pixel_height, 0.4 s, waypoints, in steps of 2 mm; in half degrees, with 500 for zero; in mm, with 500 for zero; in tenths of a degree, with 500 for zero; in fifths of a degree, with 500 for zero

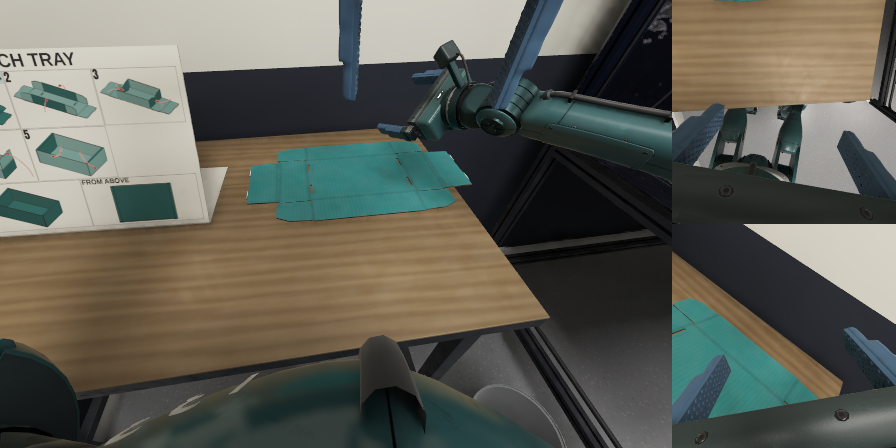R 131 219 548, -52 30 80, 57 -58 58, 110. L 72 79 234, 0 100 0, 99 0 -14, 110. Base. Head 8 46. Camera 1177, 0 72 70, 100 0 0

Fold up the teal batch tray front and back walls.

R390128455462521495500 L424084549500500500500 B500500500
